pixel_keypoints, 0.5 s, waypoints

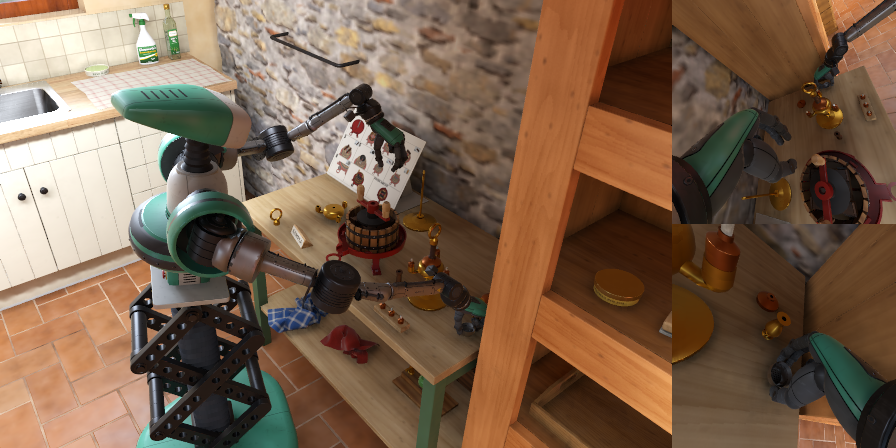R 372 291 1609, 0 84 54, 91 -22 34, 36, tips 15 20 125, 24 71 125, 6 71 125, -10 41 66, -21 39 60. L 155 -176 1708, 0 83 55, -87 -27 42, 29, tips 15 -25 125, 24 -69 125, 7 -69 125, -10 -40 66, -22 -39 60. Base. Camera 1889, -1 -84 -55

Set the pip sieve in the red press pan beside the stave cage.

R636604500625656502636650498t501516497i499493499m500493498r500500496l501501496 L553355500544408499557412501t500500500i500501500m500500500r500500500l500500500 B500500500
